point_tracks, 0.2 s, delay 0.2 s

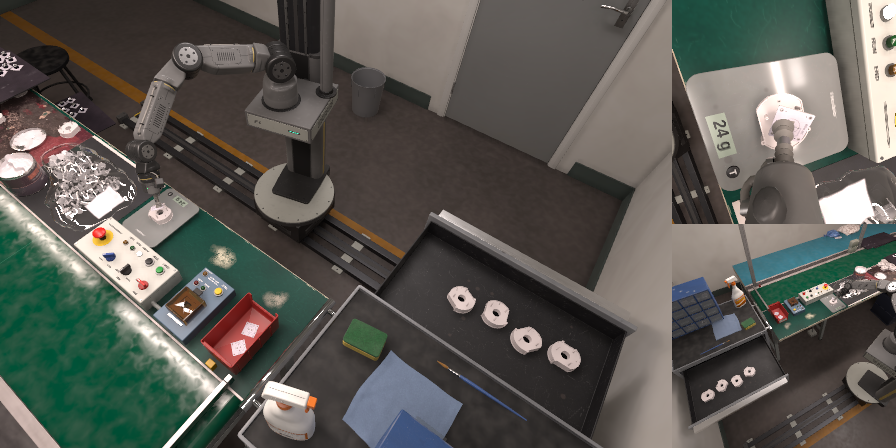R -612 -59 1419, 11 90 42, -56 41 -72, 0. Base. Camera 1192, 4 -59 -80
0: (147.6, 173.0, 1.368)
1: (160.6, 204.9, 1.426)
2: (155.6, 207.1, 1.412)
base: (0.000, 0.000, 0.000)

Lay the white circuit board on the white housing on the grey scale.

0: (149.3, 176.8, 1.377)
1: (162.0, 207.5, 1.441)
2: (157.1, 209.9, 1.427)
